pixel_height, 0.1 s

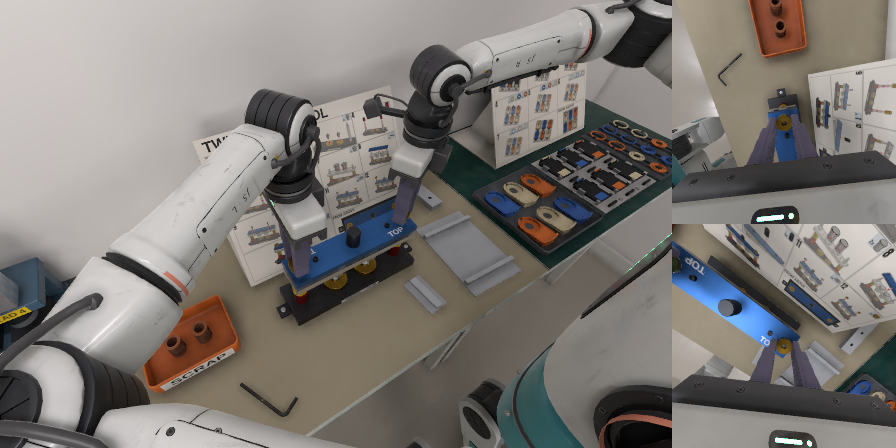R 138 457 429, -1 100 0, 50 0 87, 27. L -55 458 314, 0 100 0, -48 0 88, 27. Base. Camera 605, 2 76 65, 100 -2 0

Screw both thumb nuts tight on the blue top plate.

R402210148499555499473 L296260147500556500473 B500500500
